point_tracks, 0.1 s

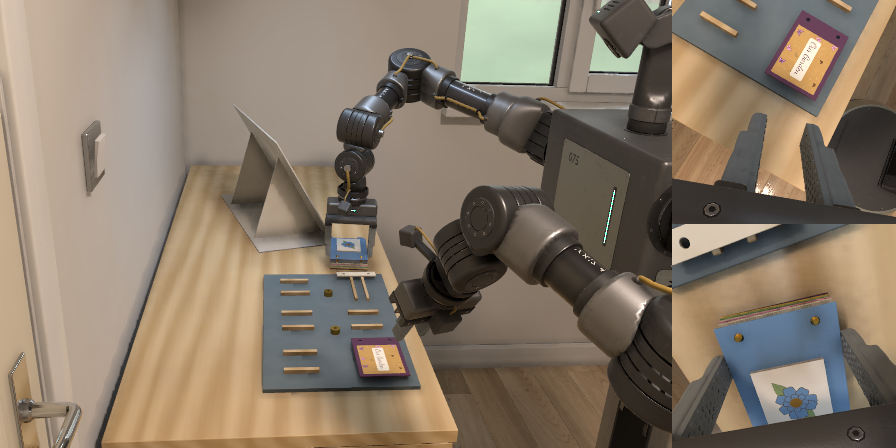R 30 60 1552, -5 92 38, -100 -5 -2, 84. L 110 154 995, -26 56 79, 91 -12 39, 28. Base. Camera 1483, 4 -93 -37
0: (351.3, 200.0, 1.507)
1: (370.7, 250.3, 1.553)
2: (325.3, 248.1, 1.551)
10: (441.3, 288.5, 0.901)
11: (424.1, 325.2, 1.004)
12: (395.8, 331.1, 0.986)
base: (0.000, 0.000, 0.000)

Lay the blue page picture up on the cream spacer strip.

0: (351.1, 201.8, 1.508)
1: (369.6, 251.9, 1.555)
2: (326.2, 249.8, 1.553)
10: (441.2, 288.5, 0.901)
11: (424.0, 325.3, 1.004)
12: (395.7, 331.2, 0.986)
